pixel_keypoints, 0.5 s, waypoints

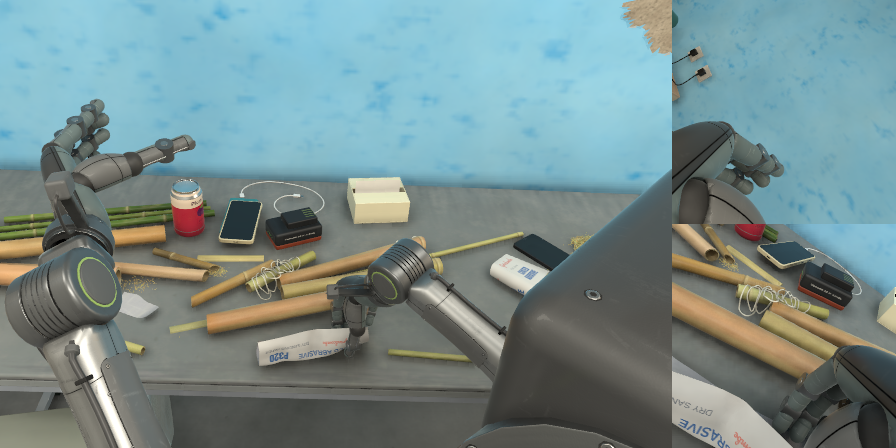R 17 202 1134, -15 87 47, -26 -49 83, 39, tips 18 29 148, 25 85 149, 5 87 150, -15 84 144, -33 86 130. L -233 -111 750, 51 -59 63, 86 33 -39, 114, tips 18 13 147, 25 -124 148, 5 -124 149, -15 -125 145, -33 -123 122. Camera 1641, 5 -82 -57

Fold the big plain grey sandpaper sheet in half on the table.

R520564469512666477502627480t500495500i500503500m500501499r500505500l500503500 L221442500345381500260335500
